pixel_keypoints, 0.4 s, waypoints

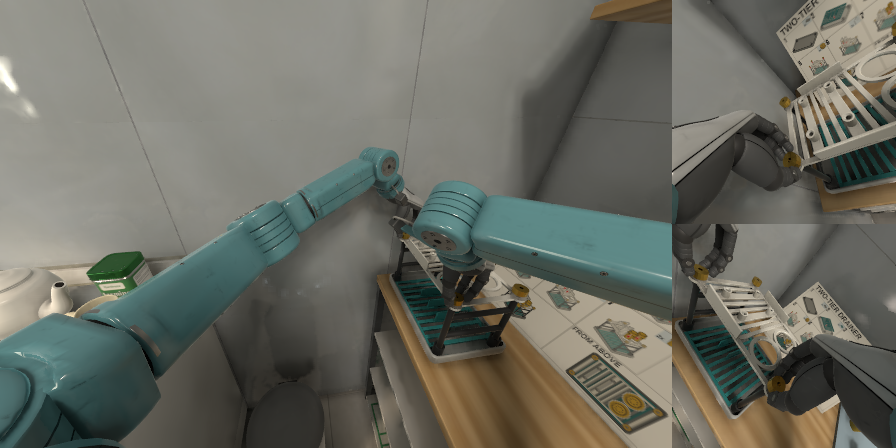R 225 134 416, 0 87 49, 90 -22 38, 22, tips 14 28 125, 24 66 125, 7 65 125. L 190 21 615, 0 87 49, -88 23 -42, 22, tips 16 -29 124, 24 -66 125, 6 -64 125. Base. Head 34 29. Camera 507, 0 -87 -49

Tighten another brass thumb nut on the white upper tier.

R638525499621622466619591528t501495500i500505501m500505500 L575448501567518479568503521t500506500i500496500m500494500 B500500500
